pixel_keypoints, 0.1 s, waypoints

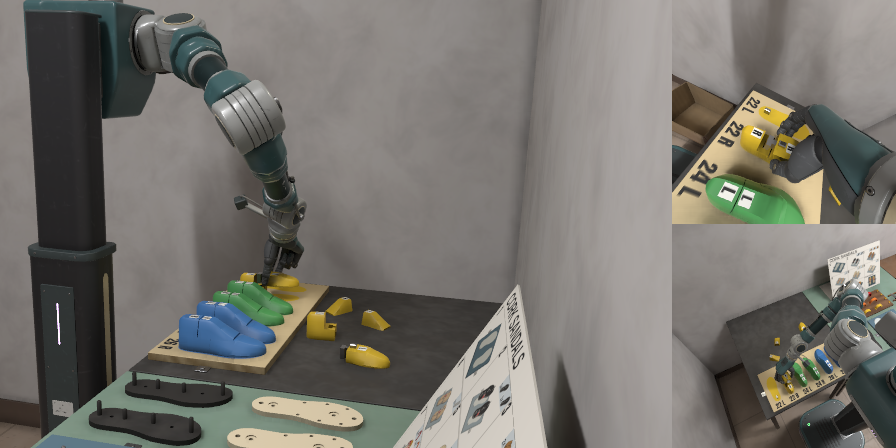R -153 121 1529, -29 92 25, 22 -19 96, 40, tips 15 19 124, 25 71 125, 7 76 125, -10 42 56, -22 41 51. Base. Camera 511, 4 -98 -21

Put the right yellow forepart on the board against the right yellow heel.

R447505501430581506437572497t503528492i498485496m499486496r500500500l501499501 B500500500
